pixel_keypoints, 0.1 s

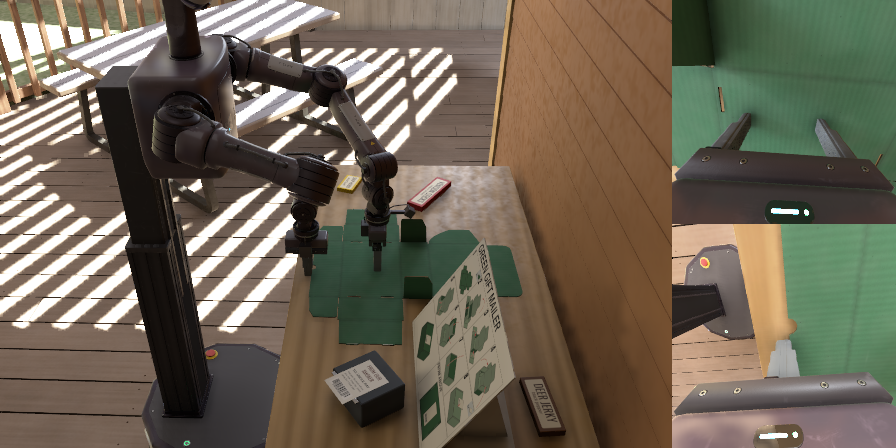R -76 128 1837, 2 83 56, 100 2 -5, 0. L 116 90 1882, 3 83 56, -5 56 -82, 90. Base. Camera 1950, -2 -83 -56

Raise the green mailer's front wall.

R471516500469569500476569500 L541494500541567498541529502 B500500500
